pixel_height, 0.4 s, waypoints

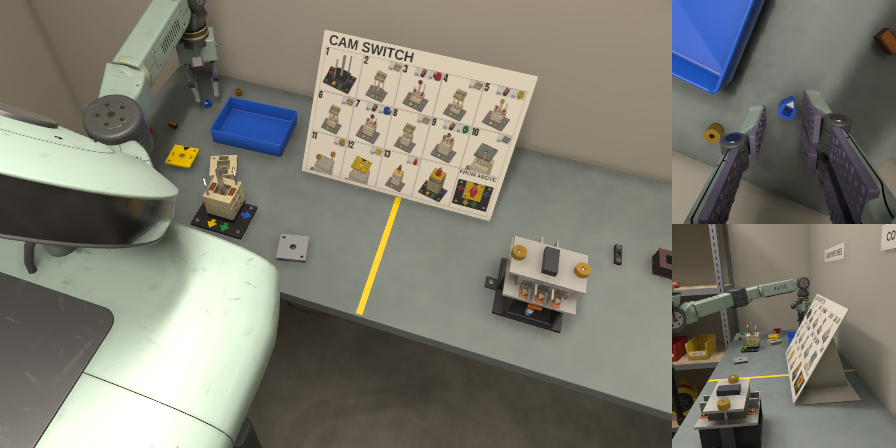R -289 831 1006, 1 100 -1, -98 0 -21, 30. Base. Camera 885, 2 80 59, 100 -2 0

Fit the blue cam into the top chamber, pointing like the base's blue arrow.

R206096027501498501500
